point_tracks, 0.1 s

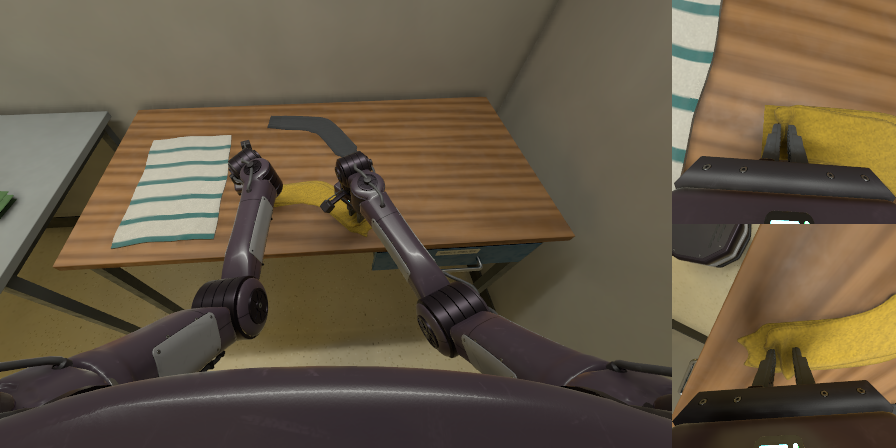R 59 -26 805, 10 47 88, -70 -60 39, 23. L -223 -95 849, -7 20 98, 98 -15 10, 9. Base. Head 0 56. Camera 1477, 0 -56 -83
0: (353.7, 190.6, 0.699)
1: (360.8, 218.4, 0.796)
2: (350.0, 209.7, 0.814)
10: (254.0, 178.5, 0.732)
11: (267.2, 191.6, 0.851)
12: (257.6, 192.9, 0.848)
base: (0.000, 0.000, 0.000)
head: (0.002, 0.977)

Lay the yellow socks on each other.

0: (353.8, 190.3, 0.700)
1: (363.8, 220.4, 0.792)
2: (347.4, 207.3, 0.818)
10: (254.1, 178.5, 0.732)
11: (272.7, 190.9, 0.853)
12: (252.1, 193.8, 0.846)
head: (0.004, 0.978)
